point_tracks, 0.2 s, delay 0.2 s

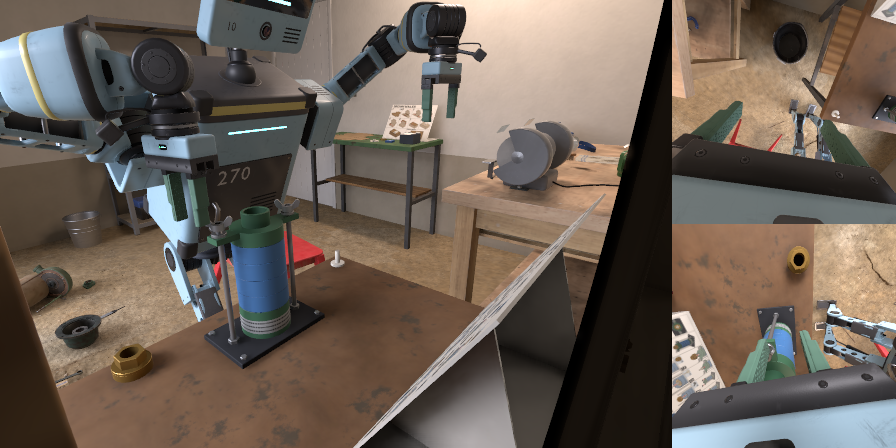R -223 -13 578, 4 94 34, -82 -16 54, 44. L 258 -272 942, 2 94 34, -68 27 -68, 110. Base. Camera 422, -2 -94 -34
0: (175.6, 134.3, 0.538)
1: (202.8, 217.5, 0.561)
2: (177.2, 211.2, 0.596)
10: (441.8, 61.8, 0.901)
11: (424.8, 115.9, 0.897)
12: (450.6, 112.3, 0.986)
base: (0.000, 0.000, 0.000)

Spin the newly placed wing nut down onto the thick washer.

0: (197.1, 131.3, 0.569)
1: (221.7, 210.3, 0.592)
2: (196.3, 204.7, 0.626)
10: (441.7, 61.8, 0.901)
11: (424.7, 115.9, 0.898)
12: (450.5, 112.3, 0.987)
